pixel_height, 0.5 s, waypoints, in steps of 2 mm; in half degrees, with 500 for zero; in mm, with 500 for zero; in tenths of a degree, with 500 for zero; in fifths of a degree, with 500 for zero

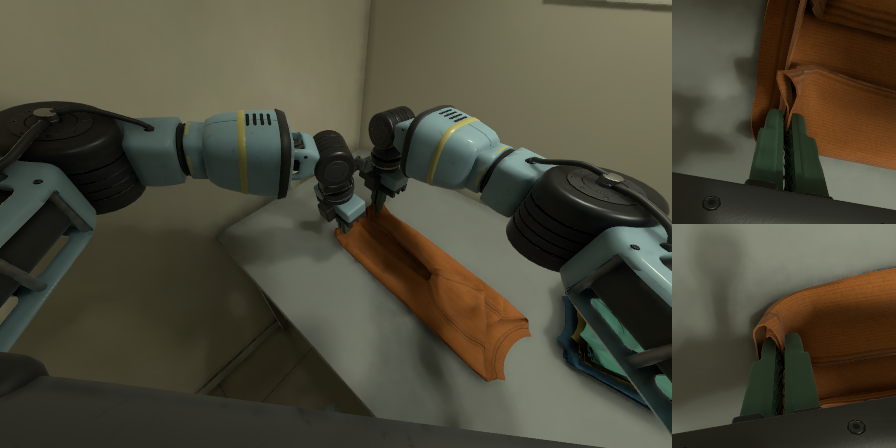R 109 417 433, -1 100 -2, 63 -1 -78, 4. L 21 416 356, 14 98 12, 64 0 -77, 4. Base. Head 6 49. Camera 1254, 0 75 66, 100 0 0

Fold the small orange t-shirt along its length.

R389200440509500508502 L355223441506500504502 B500500500
